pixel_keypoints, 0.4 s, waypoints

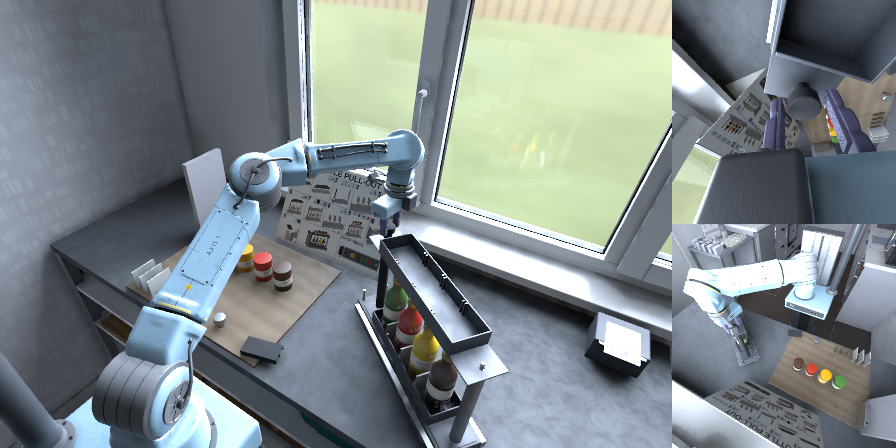R 145 -3 983, -1 81 58, -68 42 -60, 41. Base. Camera 886, 1 -81 -58

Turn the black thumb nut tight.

R555432505547485510554505497 B500500500
